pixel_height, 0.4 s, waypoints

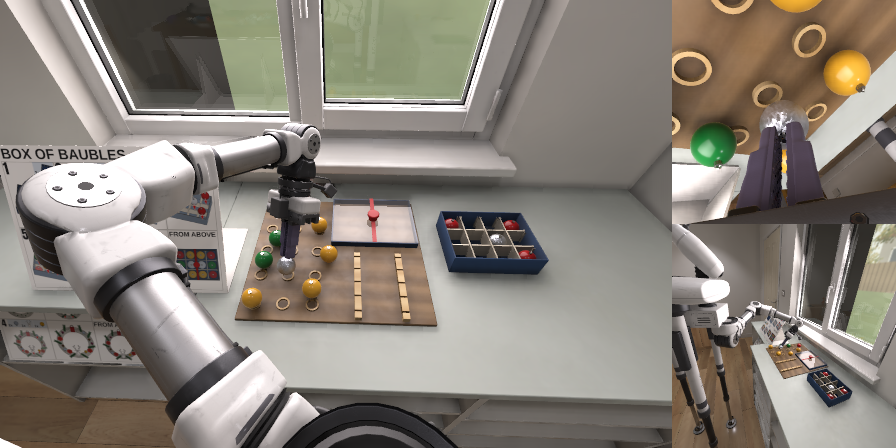R -101 483 401, -14 84 -52, 73 -26 -63, 6. Base. Head 16 45. Camera 559, 0 71 71, 100 0 0

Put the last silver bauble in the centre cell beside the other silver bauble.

R315236110517483505501 B500500500 E502500
